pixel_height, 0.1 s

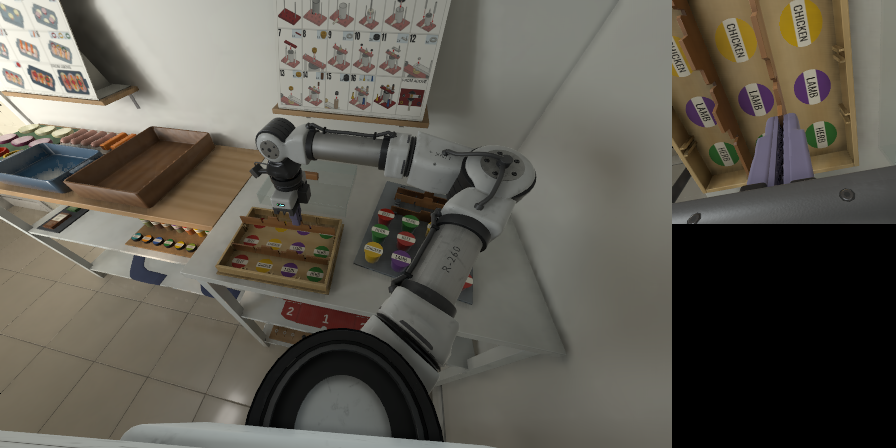R -104 442 399, 3 100 -1, 20 0 98, 3. Base. Camera 533, 0 76 65, 100 0 0

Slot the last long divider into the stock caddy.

R296220085500500499497 B500500500
